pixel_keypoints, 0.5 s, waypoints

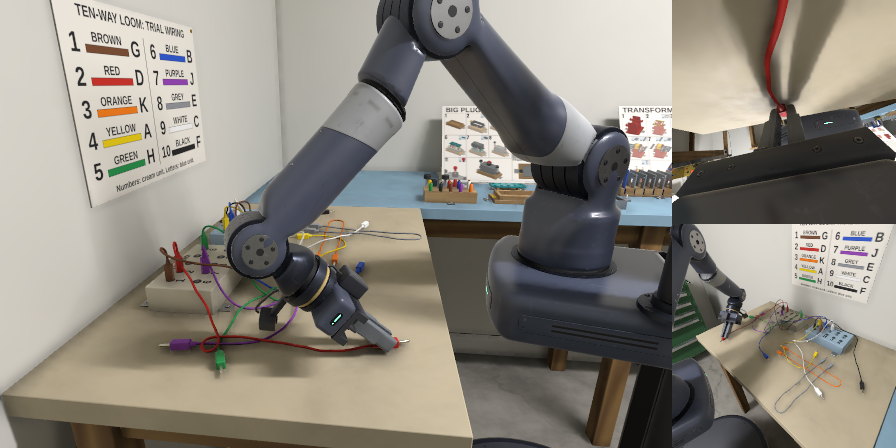R 65 156 577, 72 59 36, -21 -31 93, 11. Base. Camera 349, -1 -95 -32

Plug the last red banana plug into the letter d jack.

R479456597523563557522558540 B500500500
